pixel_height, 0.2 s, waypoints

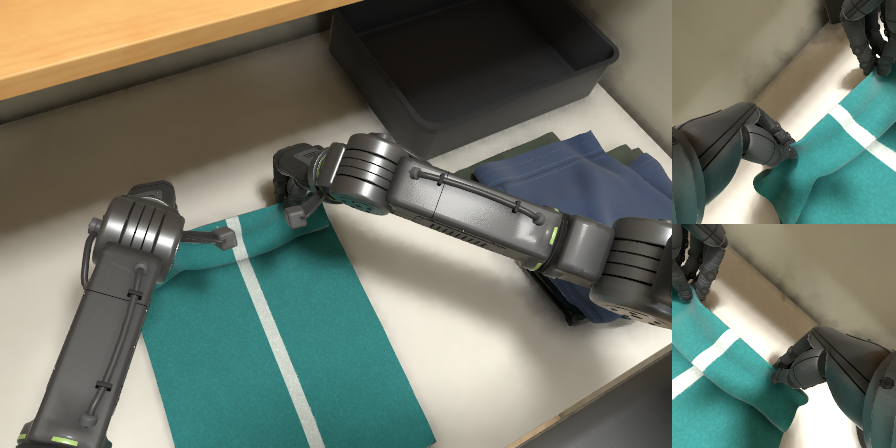R 22 691 471, -11 99 1, -52 -6 85, 0, tips 13 32 106, 18 43 106, 3 43 106, -10 39 103, -23 39 92. L -118 692 411, 7 99 8, 26 6 -96, 0, tips 14 -32 105, 18 -44 106, 3 -43 106, -11 -39 102, -23 -40 92. Base. Camera 737, 11 84 53, 99 -13 0

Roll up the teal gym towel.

R289204051520502513500t507545470i497474486m502487493r500500500l500500500 L172237051523498506500t506459472i496528485m501513492r500500500l500500500 B500500500
